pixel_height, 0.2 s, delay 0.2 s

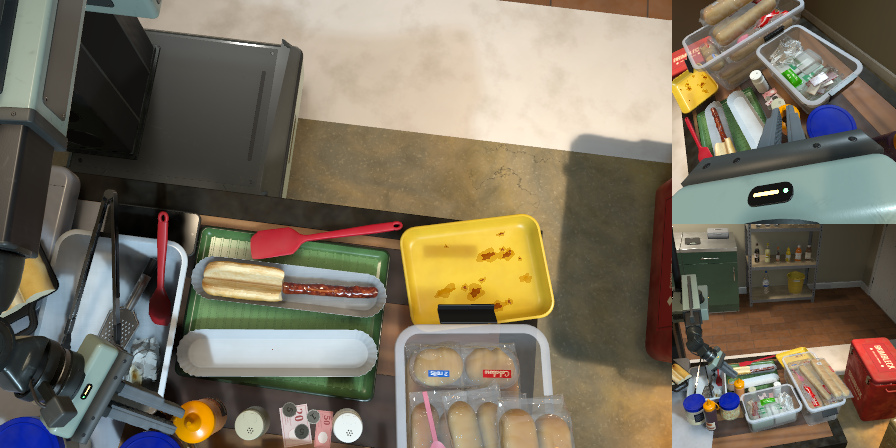R -211 871 -52, 64 70 -32, -44 0 -90, 11. Camera 1070, 0 97 23, 100 0 0

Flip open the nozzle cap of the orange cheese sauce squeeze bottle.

R163414200500499499499
